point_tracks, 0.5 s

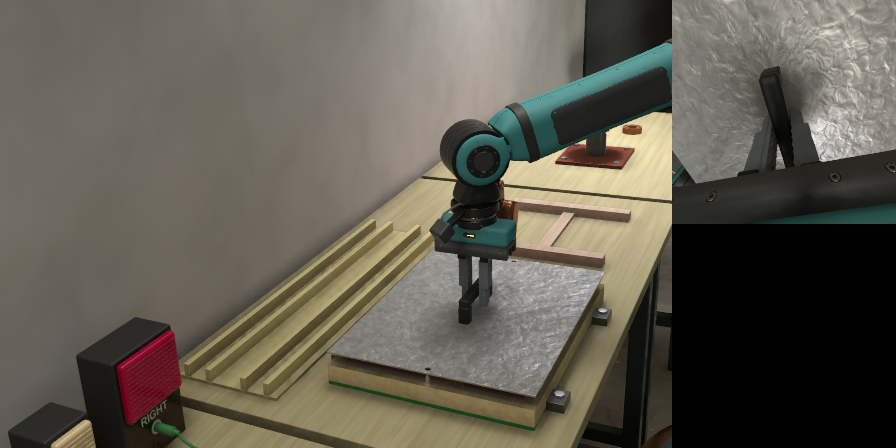R 211 108 1293, 7 93 35, -88 -11 46, 16. Base. Camera 646, -6 -93 -36
0: (473.9, 220.1, 1.251)
1: (486.0, 296.0, 1.285)
2: (463.4, 292.4, 1.301)
base: (0.000, 0.000, 0.000)

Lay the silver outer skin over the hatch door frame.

0: (473.8, 230.8, 1.257)
1: (483.0, 305.6, 1.293)
2: (465.5, 302.7, 1.306)
